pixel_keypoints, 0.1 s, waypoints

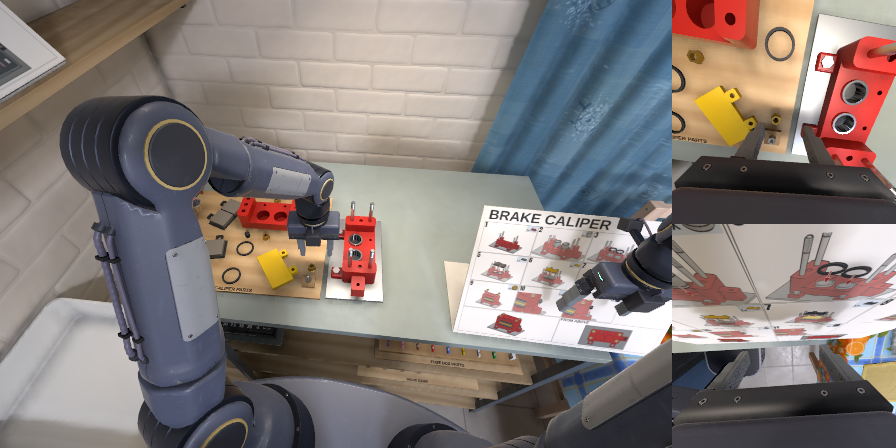R 493 158 568, 0 64 77, 100 6 -6, 100. L -48 64 726, 0 64 77, 100 2 -1, 54. Base. Head 12 50. Camera 1502, 0 -64 -77

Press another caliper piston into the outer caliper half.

R803575502722618502786625502 L460490502480538500450535503 B501500500 E501500
